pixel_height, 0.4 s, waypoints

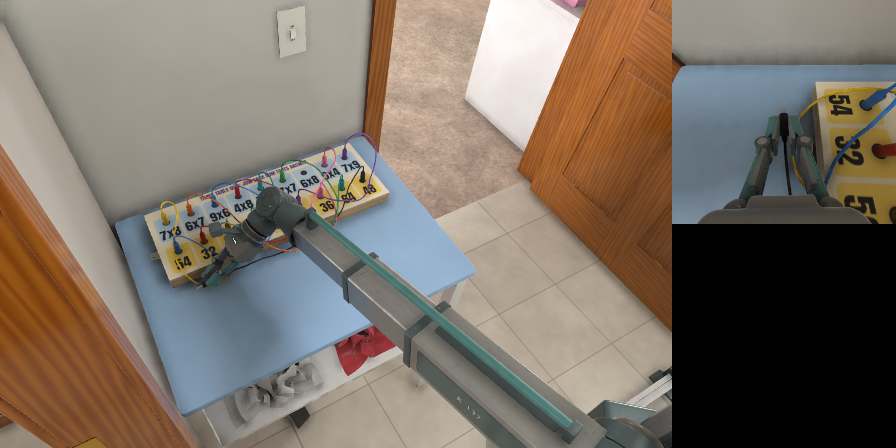R -260 975 628, -66 62 -41, -52 0 85, 12. Base. Camera 1030, 2 78 63, 100 -2 0

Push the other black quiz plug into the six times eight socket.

R222216185524507458488 B500500500
